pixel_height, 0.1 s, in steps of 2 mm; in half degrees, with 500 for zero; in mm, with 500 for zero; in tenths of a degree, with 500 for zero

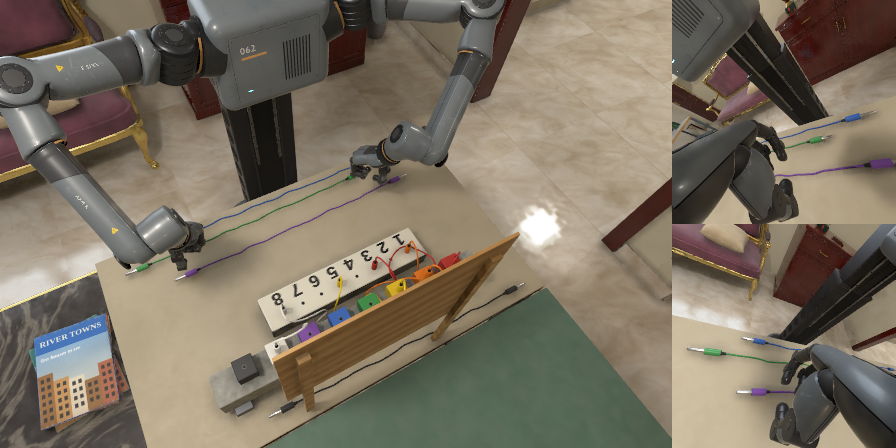R -326 949 471, -3 96 -29, 2 29 96, 13, tips 17 26 108, 26 67 109, 6 44 75, -13 41 67. L 114 934 710, 5 99 -10, 83 -9 -55, 13, tips 18 -26 108, 26 -67 109, 6 -44 75, -13 -40 67. Base. Camera 1896, 3 86 52, 100 -3 0

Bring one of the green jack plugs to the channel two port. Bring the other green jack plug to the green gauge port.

R172257464504494516501t500500499i500500500m500500499r500500500 L357173471514507489501t500500500i500499500m500500500r500500500 B500500500
